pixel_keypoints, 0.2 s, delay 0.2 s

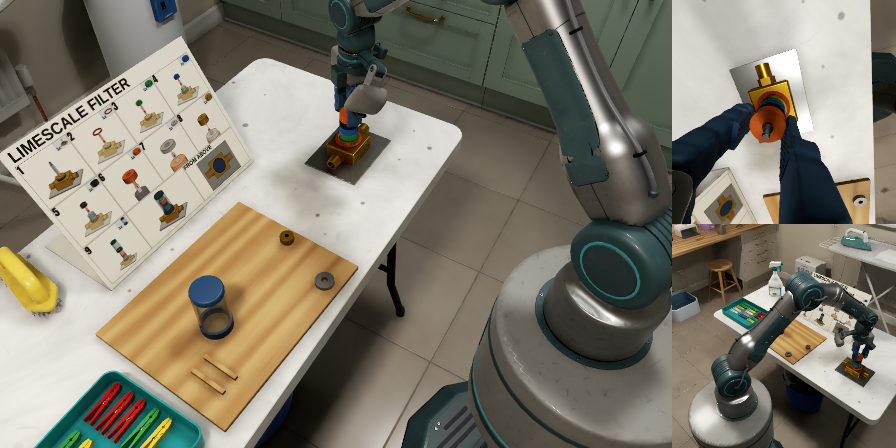R 36 -222 1195, 0 66 75, 44 68 -59, 38. Base. Camera 876, 0 -65 -76

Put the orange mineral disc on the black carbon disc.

R517271501509330503523357498 B500500500
